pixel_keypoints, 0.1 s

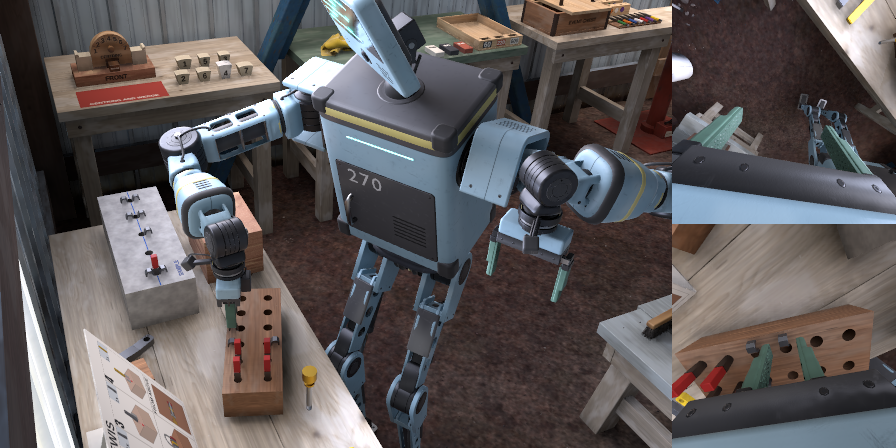R -226 199 1447, -3 83 56, -9 -56 82, 34. L 331 99 1175, -3 83 56, -81 -35 47, 110. Base. Camera 1095, 3 -83 -56

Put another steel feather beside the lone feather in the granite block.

R393581507396657507397632507 L699500500 B500500500
